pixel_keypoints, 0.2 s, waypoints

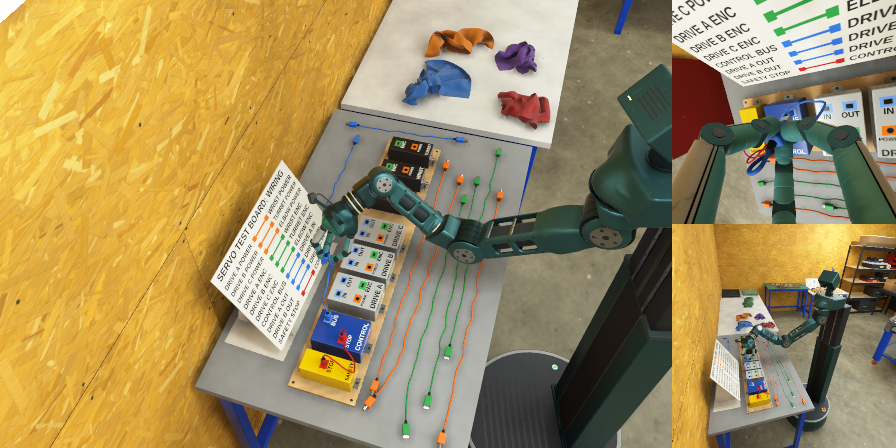R -26 75 1590, -33 75 58, 84 -5 55, 6, tips 0 -13 151, 5 3 148, -13 8 152. Base. Camera 1556, -5 -62 -78

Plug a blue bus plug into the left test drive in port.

R501502493485548506496542507t500521488i483490486m526485481 B500500500
